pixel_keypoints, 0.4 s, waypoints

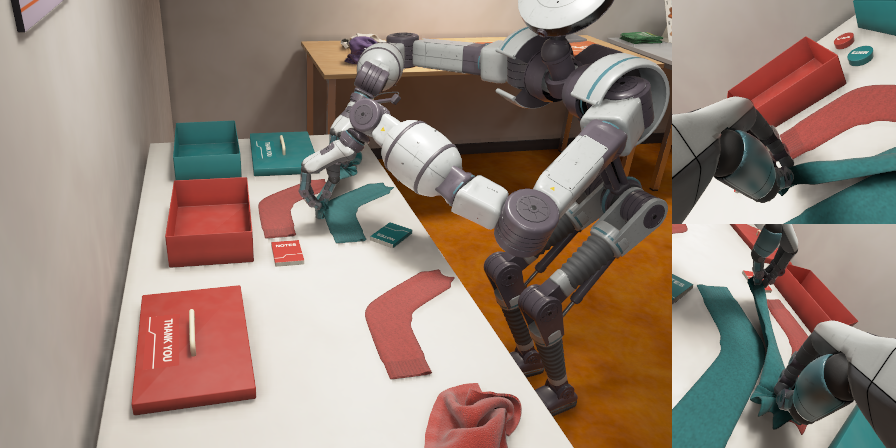R 29 -187 1842, -3 88 46, -72 30 -63, 0, tips 20 56 150, 28 67 154, 6 62 152. L -41 -62 1599, -3 88 47, 98 -6 18, 0, tips 22 -53 151, 29 -70 155, 5 -66 153. Base. Camera 789, 2 -88 -47

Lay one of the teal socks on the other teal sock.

R524367502526421503519426500t504520491i500481492m501497498 L500421503503485503495485503t503478491i500518493m501506497
